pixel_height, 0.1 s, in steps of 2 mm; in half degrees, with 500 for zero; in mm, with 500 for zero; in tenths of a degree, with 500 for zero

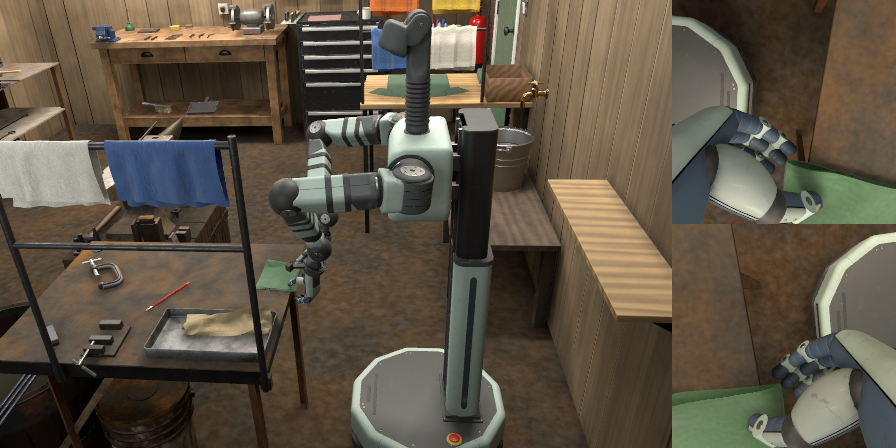R -158 1012 1574, -77 53 -36, 48 85 22, 35, tips 12 15 104, 18 63 105, 4 63 105, -10 63 102. L -170 1013 1455, -67 53 51, -42 -85 33, 36, tips 12 -14 105, 17 -62 105, 4 -63 105, -10 -63 102. Base. Camera 1724, -2 47 88, 100 4 0

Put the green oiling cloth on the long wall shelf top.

R301269356500500500499t500501500i500499500m500499500r500500500 L295291355500500500485t500496500i500500500m500500500r500500500 B500500500
